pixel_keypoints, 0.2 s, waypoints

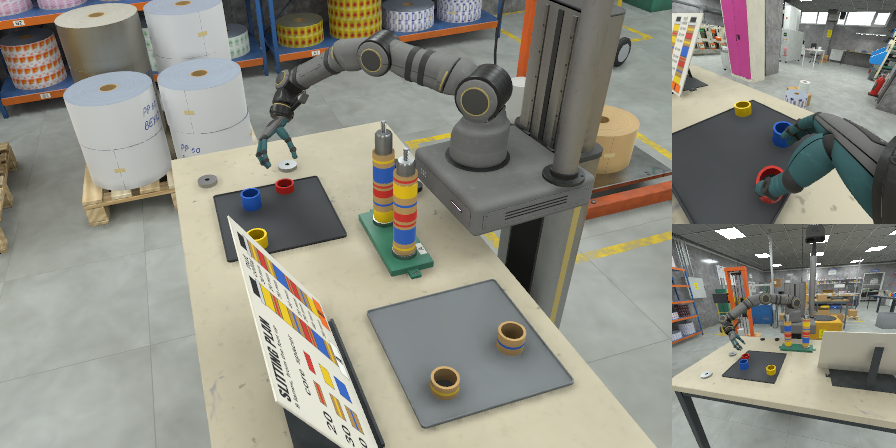R -145 -170 1555, 35 93 2, -86 33 -38, 64, tips 13 1 105, 18 77 105, 4 78 105. Base. Camera 1646, -5 -81 -59

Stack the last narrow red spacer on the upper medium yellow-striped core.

R428345517455403513429414519t500499500m500500500 B500500500
